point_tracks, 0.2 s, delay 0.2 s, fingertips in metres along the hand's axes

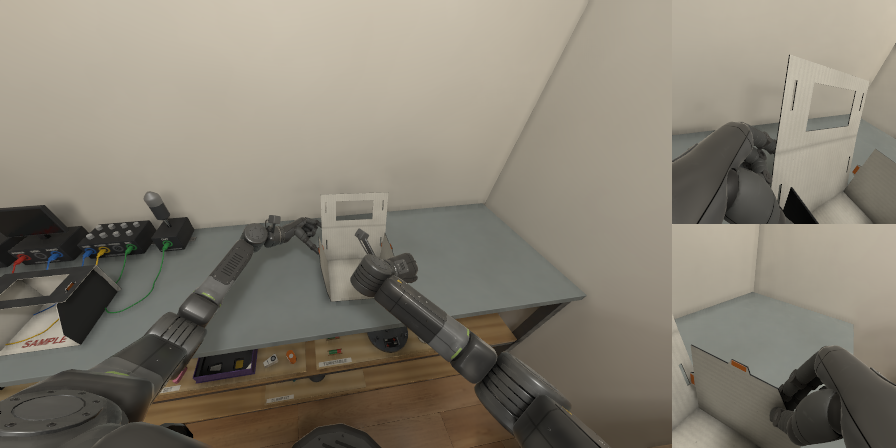R 181 133 685, 6 35 94, 95 -32 6, 0, tips 16 41 124, 20 53 126, 5 50 125, -12 45 120, -28 49 109. L -51 45 769, 85 45 27, -17 73 -66, 67, tips 15 12 123, 16 -96 126, 6 -44 74, -10 -40 66, -21 -39 59. Base. Camera 1466, 0 -77 -64
0: (403.2, 259.0, 0.572)
1: (391.1, 267.7, 0.684)
2: (397.2, 265.6, 0.685)
3 thumb: (0.016, 0.041, 0.124)
4 index: (0.020, 0.053, 0.126)
5 middle: (0.005, 0.050, 0.125)
6 ring: (-0.012, 0.045, 0.120)
7 little: (-0.028, 0.049, 0.109)
10: (288.4, 220.4, 0.737)
11: (317.4, 246.2, 0.740)
12: (322.8, 226.8, 0.798)
13 thumb: (0.015, 0.012, 0.123)
14 index: (0.016, -0.096, 0.126)
15 middle: (0.006, -0.044, 0.074)
16 ring: (-0.010, -0.040, 0.066)
17 little: (-0.021, -0.039, 0.059)
base: (0.000, 0.000, 0.000)

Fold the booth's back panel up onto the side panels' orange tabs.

0: (402.8, 260.4, 0.576)
1: (390.9, 269.1, 0.688)
2: (397.0, 266.9, 0.689)
3 thumb: (0.011, 0.054, 0.119)
4 index: (0.020, 0.041, 0.121)
5 middle: (0.005, 0.046, 0.123)
6 ring: (-0.012, 0.045, 0.121)
7 little: (-0.028, 0.050, 0.109)
10: (291.2, 225.9, 0.724)
11: (324.6, 246.7, 0.733)
12: (324.4, 228.8, 0.797)
14 index: (0.015, -0.094, 0.126)
15 middle: (0.006, -0.043, 0.074)
16 ring: (-0.010, -0.041, 0.065)
